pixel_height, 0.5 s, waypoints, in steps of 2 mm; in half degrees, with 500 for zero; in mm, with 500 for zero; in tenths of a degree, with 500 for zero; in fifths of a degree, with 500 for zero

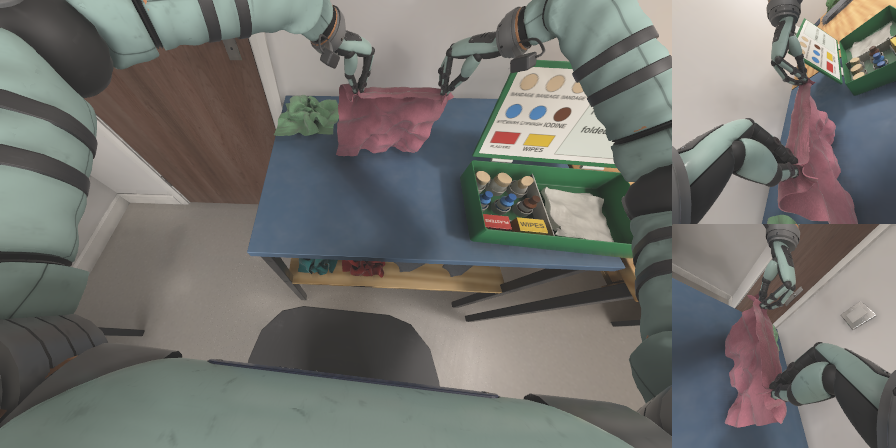R 228 291 473, -8 99 8, -72 -12 68, 0, tips 11 36 105, 18 39 104, 3 44 107. L 45 293 489, 10 99 7, -83 12 -55, 0, tips 11 -32 105, 18 -42 105, 4 -43 107. Base. Head 6 54. Camera 1340, -1 89 46, 100 1 0

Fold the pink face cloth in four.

R442119508497496497500t506530484i497482490m501487493 L355116507497504504500t505469484i498520489m500513492 B500500500
